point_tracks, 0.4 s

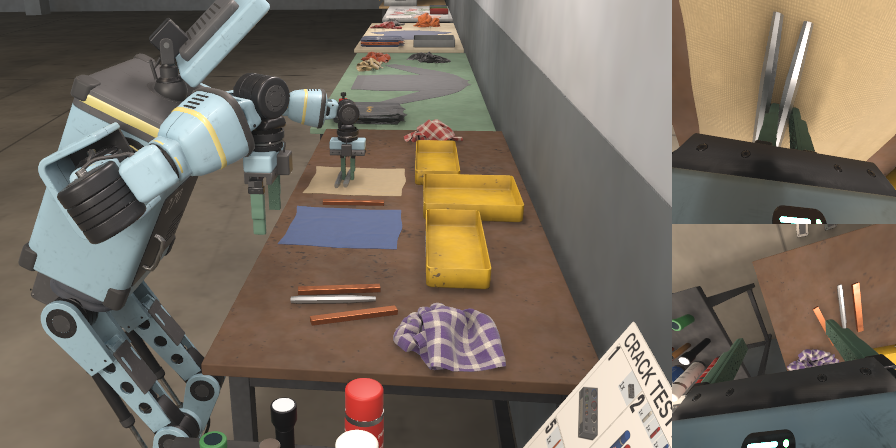R -120 -17 1221, 1 93 37, 13 -36 92, 110. L 39 -155 2249, 2 93 37, 99 3 -13, 16. Base. Camera 701, -1 -93 -37
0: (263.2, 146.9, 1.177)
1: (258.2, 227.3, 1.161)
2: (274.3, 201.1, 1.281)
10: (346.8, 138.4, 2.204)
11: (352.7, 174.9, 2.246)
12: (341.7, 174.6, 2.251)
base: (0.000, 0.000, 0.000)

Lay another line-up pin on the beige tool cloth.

0: (263.1, 147.0, 1.177)
1: (258.1, 227.4, 1.161)
2: (274.2, 201.1, 1.280)
10: (346.8, 139.8, 2.206)
11: (350.4, 176.2, 2.249)
12: (344.2, 176.0, 2.251)
